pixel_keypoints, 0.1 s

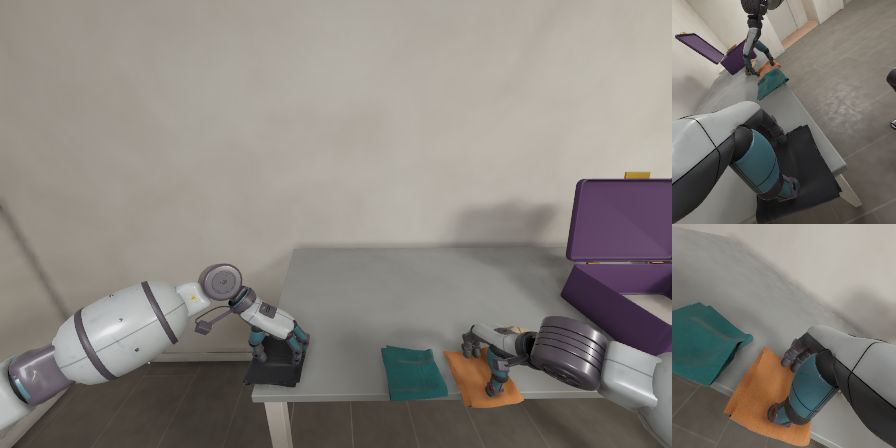R 355 355 595, 0 90 44, 0 -44 90, 71, tips 21 12 153, 30 103 155, 6 103 154. L -147 340 626, 1 91 42, -100 1 0, 67, tips 21 -15 153, 30 -101 155, 6 -104 155. Base. Head 0 24. Camera 1389, 0 -91 -41

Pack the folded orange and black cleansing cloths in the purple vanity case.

R656664502650736518635696486t501516499i499490499m500494499 L437644504423696502461695503t499511499i500493499m500499500 B500500500
